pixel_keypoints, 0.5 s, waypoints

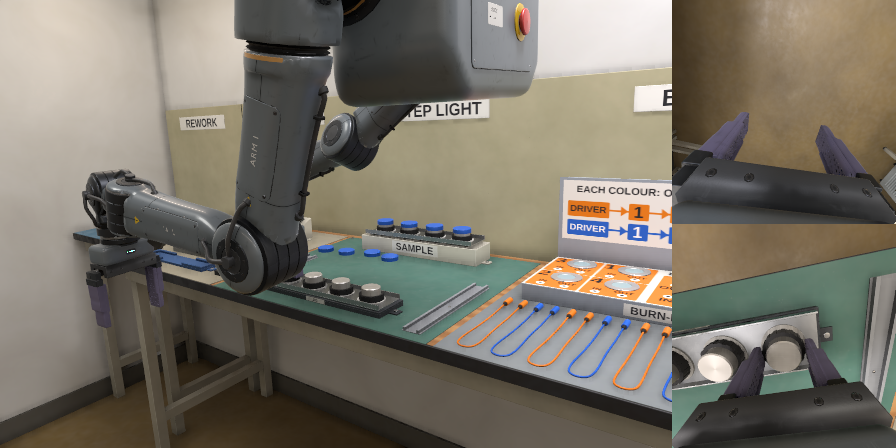R -123 122 1381, 6 98 21, -76 -9 64, 57. L -359 149 923, 6 98 21, -58 21 -79, 94. Base. Camera 450, -6 -98 -21

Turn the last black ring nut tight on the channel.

R449500500466570500438564500 L286526499 B500500500
